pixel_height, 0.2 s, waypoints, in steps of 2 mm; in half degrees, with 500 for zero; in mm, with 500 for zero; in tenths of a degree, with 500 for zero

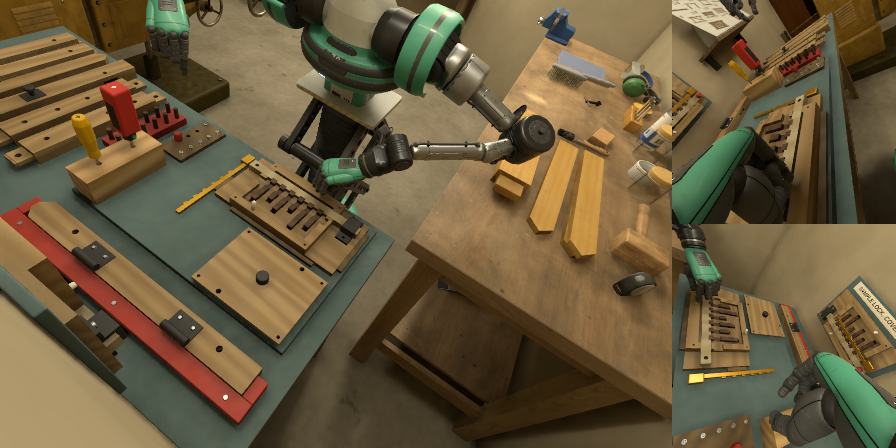R -247 446 749, 1 100 0, 29 -1 -96, 9, tips 15 30 124, 16 64 126, 6 43 74, -10 40 66, -22 39 59. L 107 637 617, -15 99 1, 99 15 -5, 0, tips 21 -44 80, 17 -50 125, 6 -43 74, -10 -40 66, -23 -39 60. Base. Camera 1515, 16 77 62, 98 -21 0

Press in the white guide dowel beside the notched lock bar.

R182064535500500500501t501500500i500500500m500500500r500500500l500500500 L325192435500500499500t500500500i501506498m500500501r499500501l500500500 B500500500
